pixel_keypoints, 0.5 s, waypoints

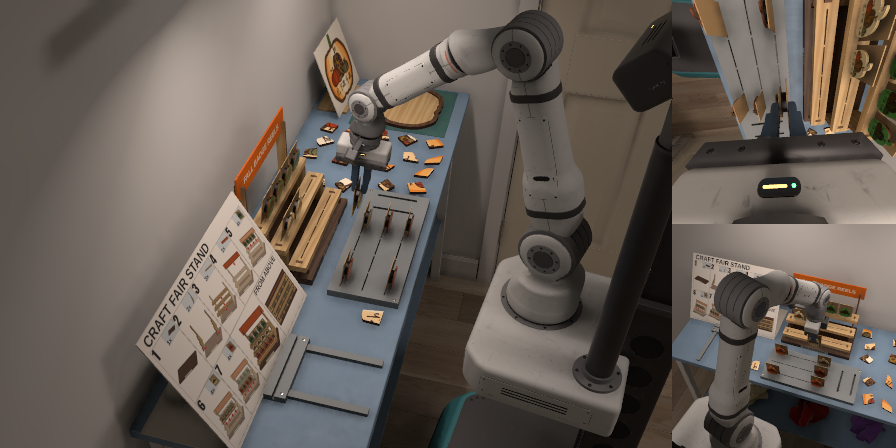R 53 -84 1711, -7 73 68, -96 -24 16, 12. Camera 2010, -1 -76 -65

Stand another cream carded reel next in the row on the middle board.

R479359523481425522472422521
